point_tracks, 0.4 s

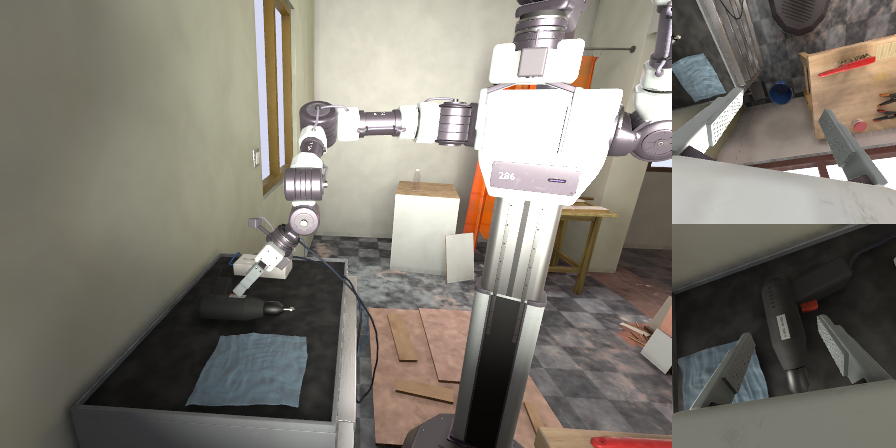R -222 142 844, -67 70 25, 7 -28 96, 84. L 283 -123 532, -2 95 31, 87 17 -47, 104. Camera 1463, 2 -95 -31
0: (274.9, 247.4, 0.814)
1: (237.2, 290.8, 0.794)
2: (250.9, 272.0, 0.894)
10: (533.6, 57.7, 0.495)
11: (565.5, 145.8, 0.503)
12: (475.7, 140.7, 0.561)

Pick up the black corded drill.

0: (275.0, 249.9, 0.810)
1: (236.8, 293.4, 0.790)
2: (249.2, 273.1, 0.889)
10: (532.6, 57.5, 0.496)
11: (564.5, 145.3, 0.505)
12: (475.1, 140.3, 0.563)
